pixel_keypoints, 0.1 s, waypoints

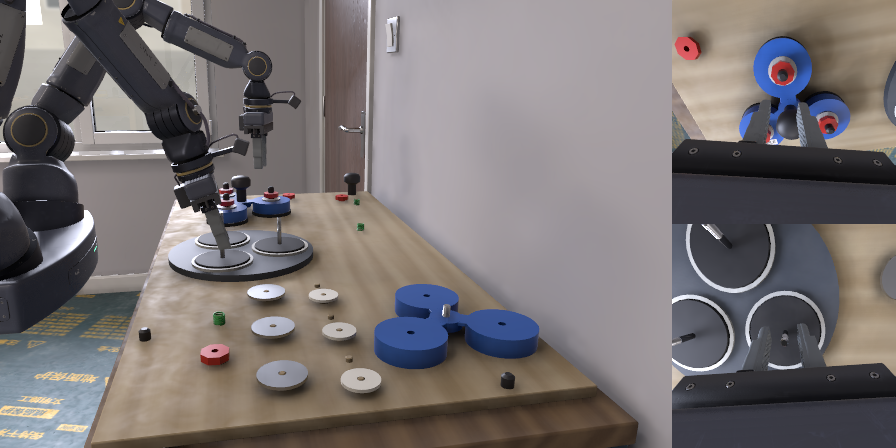R -200 26 977, 28 90 33, 24 26 -93, 30. L -183 -148 1339, 0 97 26, -9 26 -96, 30. Base. Camera 358, 0 -96 -27

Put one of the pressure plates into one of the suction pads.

R361393481386485482387496481 L439336512438412509442407514 B500500500
